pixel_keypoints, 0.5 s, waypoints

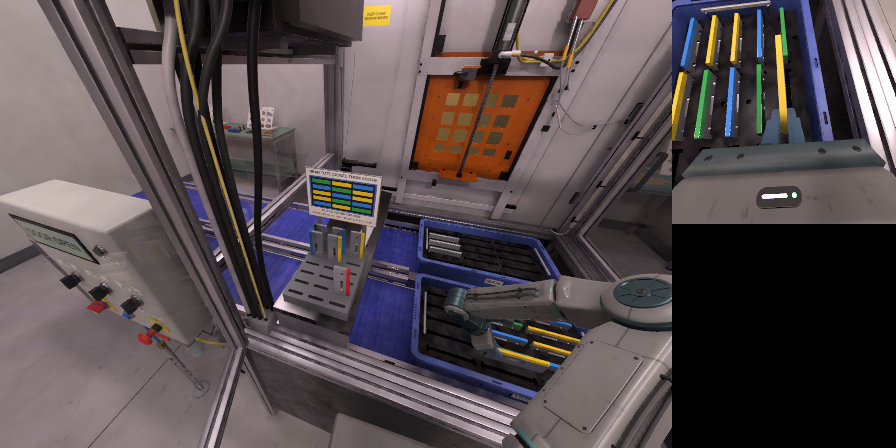R 493 389 690, 64 73 25, -33 55 -77, 9. Base. Head 16 35. Camera 1615, 0 -81 -58

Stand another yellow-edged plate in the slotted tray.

R638661521656690515658699525 B500500500 E500500
